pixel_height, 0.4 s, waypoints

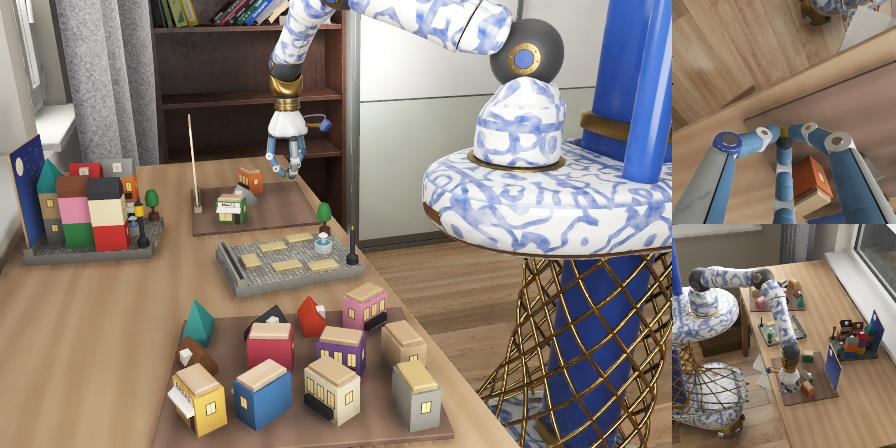R -114 400 1342, 0 100 0, -62 0 -78, 11, tips 0 -13 146, 12 7 146, -12 7 146. Base. Camera 447, 0 37 93, 100 1 0

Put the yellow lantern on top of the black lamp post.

R294151117500501500489t500503499i494498497m506498497 B501500500
